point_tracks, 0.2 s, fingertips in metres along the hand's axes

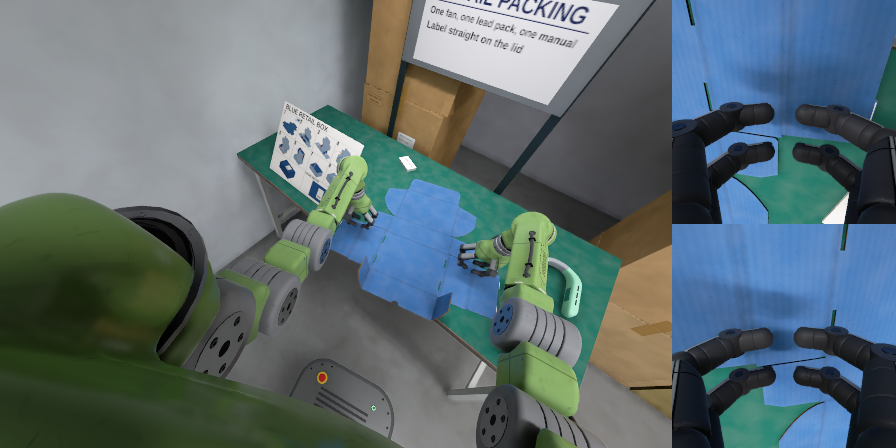R 445 140 828, -19 49 85, -88 -47 8, 15, tips 18 -15 131, 18 16 130, -18 15 130, -18 -15 131. L 94 -2 929, 19 64 74, -88 -23 42, 15, tips 18 16 130, 18 -15 131, -18 -15 131, -18 15 130. Base. Camera 794, 0 -58 -81
0: (493.6, 250.4, 0.726)
1: (472.2, 267.2, 0.827)
2: (462.6, 262.1, 0.830)
3 thumb: (0.018, -0.015, 0.131)
4 index: (0.018, 0.016, 0.130)
5 middle: (-0.018, 0.015, 0.130)
6 ring: (-0.018, -0.015, 0.131)
10: (356.1, 199.7, 0.840)
11: (355.7, 221.4, 0.936)
12: (364.3, 223.5, 0.921)
13 thumb: (0.018, 0.016, 0.130)
14 index: (0.018, -0.015, 0.131)
15 middle: (-0.018, -0.015, 0.131)
16 ring: (-0.018, 0.015, 0.130)
base: (0.000, 0.000, 0.000)

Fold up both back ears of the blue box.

0: (493.6, 250.4, 0.726)
1: (472.2, 267.2, 0.827)
2: (462.6, 262.2, 0.829)
10: (356.1, 199.7, 0.840)
11: (355.7, 221.4, 0.936)
12: (364.3, 223.6, 0.921)
14 index: (0.018, -0.016, 0.130)
15 middle: (-0.018, -0.015, 0.130)
16 ring: (-0.018, 0.016, 0.130)
base: (0.001, 0.000, 0.000)
